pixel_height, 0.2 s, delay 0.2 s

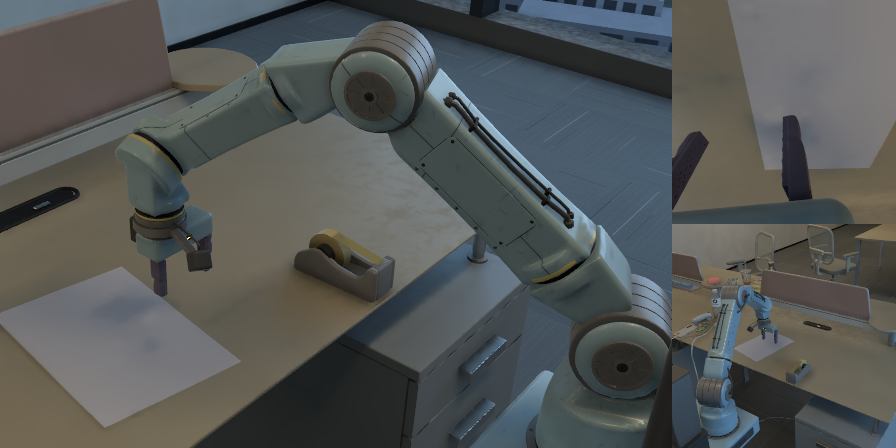R -190 739 1092, 1 100 0, -61 1 -80, 72. Base. Camera 827, 3 50 86, 100 -6 0

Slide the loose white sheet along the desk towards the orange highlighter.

R116321048500500500500 B500500500
